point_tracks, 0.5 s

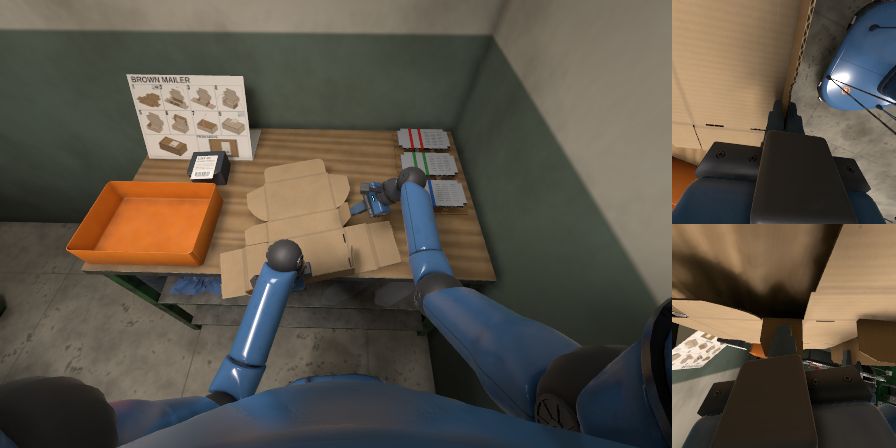R 52 -37 899, -67 34 66, 27 94 -21, 0. L -108 166 814, 1 43 90, 19 89 -42, 7. Base. Head -3 56. Camera 1626, 0 -56 -83
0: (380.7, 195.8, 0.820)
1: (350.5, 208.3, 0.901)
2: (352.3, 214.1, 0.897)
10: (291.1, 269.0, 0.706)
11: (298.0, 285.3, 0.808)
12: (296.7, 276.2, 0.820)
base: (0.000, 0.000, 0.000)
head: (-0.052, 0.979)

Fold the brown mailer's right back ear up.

0: (357.9, 202.1, 0.863)
1: (330.6, 211.9, 0.948)
2: (332.9, 226.7, 0.923)
10: (292.5, 259.1, 0.718)
11: (298.1, 281.0, 0.812)
12: (297.4, 274.6, 0.823)
